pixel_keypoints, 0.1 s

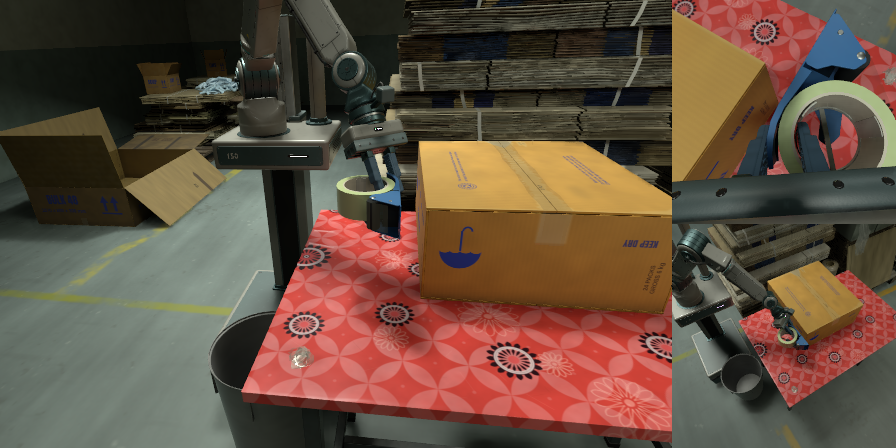R 97 -65 733, 28 96 -7, -88 23 -40, 27. Camera 1214, -4 -90 -43

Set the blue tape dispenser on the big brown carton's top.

R548312502571402495562405510
